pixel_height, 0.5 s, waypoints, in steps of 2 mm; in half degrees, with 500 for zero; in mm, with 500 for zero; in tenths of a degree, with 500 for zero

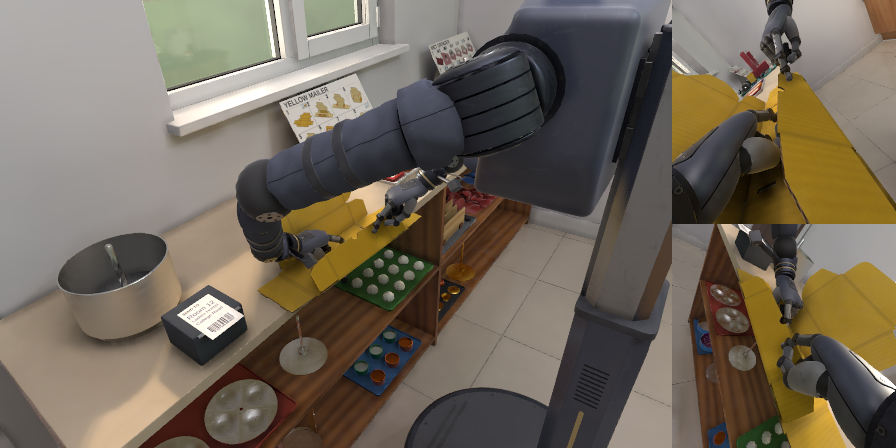R 110 614 968, -20 98 -2, -97 -20 -13, 0, tips 33 79 95, 30 106 122, 6 40 64, -10 38 59, -22 37 55. L -70 668 906, 24 93 27, -60 37 -71, 0, tips 33 -78 95, 29 -112 120, 5 -40 64, -10 -37 59, -22 -37 54. Base. Camera 1433, -4 52 85, 100 8 0

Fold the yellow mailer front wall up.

R392226409500500498500t499500500i496510497m500500500r500500500l500500500 L328266376498501503500t502507507i499518505m501501501r500500500l501499500 B500500501
